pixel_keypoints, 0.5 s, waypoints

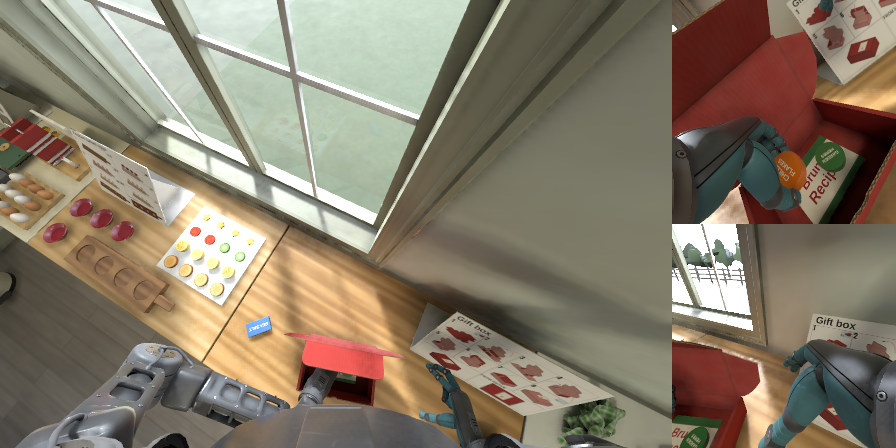R 253 461 619, -51 14 85, 34 -87 34, 96, tips 15 -12 123, 24 106 124, 6 106 125, -10 41 66. L -23 474 734, -1 36 93, -53 79 -31, 49, tips 15 -13 124, 24 -76 125, 6 -77 125, -10 -42 56. Base. Head 0 69. Camera 965, 0 -36 -93

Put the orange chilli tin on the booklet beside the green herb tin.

R634785500586783500594712500t500500500i500500500m500500500r500500499 L491725549487723545497699538t501484498i499509499m500507498r500500500 B500500500 E500500
